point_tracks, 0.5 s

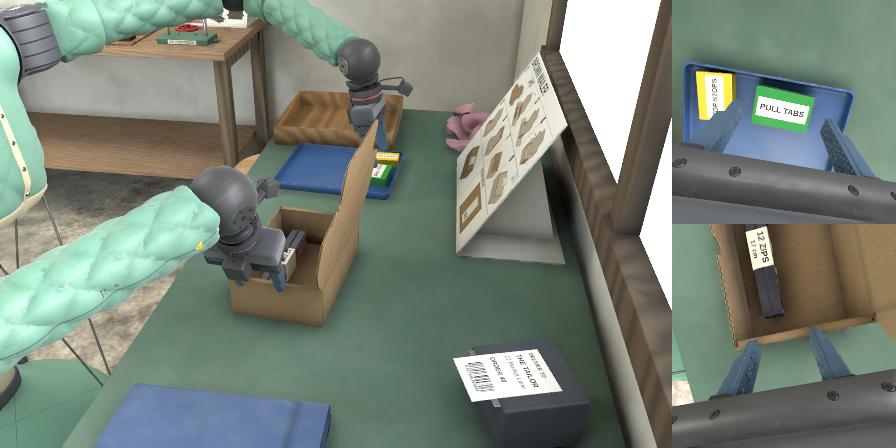R -116 85 985, 13 55 82, 97 12 -23, 54. L 91 -155 1419, 21 87 44, -29 49 -83, 87. Base. Camera 650, -1 -86 -51
0: (239.2, 237.0, 0.886)
1: (236.3, 275.5, 0.994)
2: (281.9, 282.4, 0.977)
10: (366.3, 100.2, 1.366)
11: (370.6, 162.3, 1.375)
12: (382.1, 143.1, 1.463)
base: (0.000, 0.000, 0.000)

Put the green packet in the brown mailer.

0: (240.3, 241.4, 0.893)
1: (236.9, 279.9, 0.999)
2: (282.2, 287.0, 0.982)
10: (366.4, 119.2, 1.388)
11: (370.6, 180.2, 1.397)
12: (382.0, 160.2, 1.485)
